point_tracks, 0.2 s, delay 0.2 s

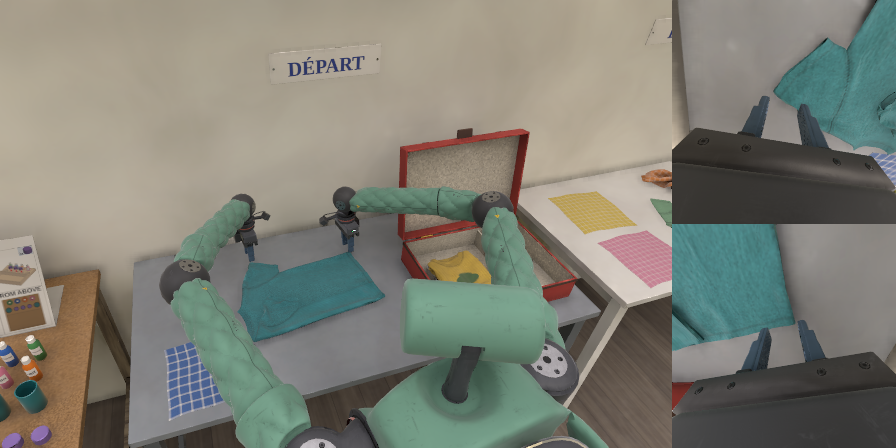R 45 80 1730, 6 80 59, -43 -52 74, 38. L -316 110 1678, 1 82 58, 43 52 -74, 41. Base. Camera 1192, 1 -78 -62
0: (345.4, 218.4, 1.658)
1: (350.4, 248.5, 1.708)
2: (343.5, 240.0, 1.751)
10: (244.5, 226.6, 1.609)
11: (251.0, 258.0, 1.656)
12: (246.2, 248.5, 1.701)
base: (0.000, 0.000, 0.000)

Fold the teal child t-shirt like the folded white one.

0: (345.3, 221.1, 1.665)
1: (350.2, 250.9, 1.715)
2: (343.3, 242.3, 1.758)
10: (244.7, 229.2, 1.616)
11: (251.0, 260.4, 1.664)
12: (246.3, 250.8, 1.708)
